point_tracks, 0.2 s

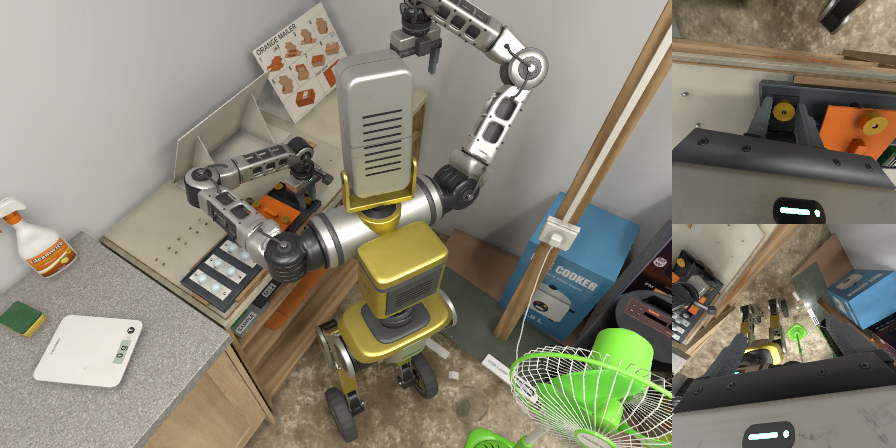R 192 -377 1115, 5 62 78, 90 -37 23, 110. L -90 -75 1387, 5 62 78, -67 60 -43, 33. Base. Camera 1088, -6 -62 -78
0: (414.9, 28.8, 1.021)
1: (388.4, 82.1, 1.099)
2: (432.5, 67.1, 1.130)
10: (302.4, 172.3, 1.293)
11: (300.7, 204.2, 1.375)
12: (312.3, 194.6, 1.398)
base: (0.000, 0.000, 0.000)

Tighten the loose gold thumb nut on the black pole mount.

0: (414.8, 28.8, 1.020)
1: (388.4, 82.1, 1.099)
2: (432.4, 67.0, 1.129)
10: (302.3, 172.3, 1.293)
11: (304.4, 205.6, 1.371)
12: (308.6, 193.3, 1.402)
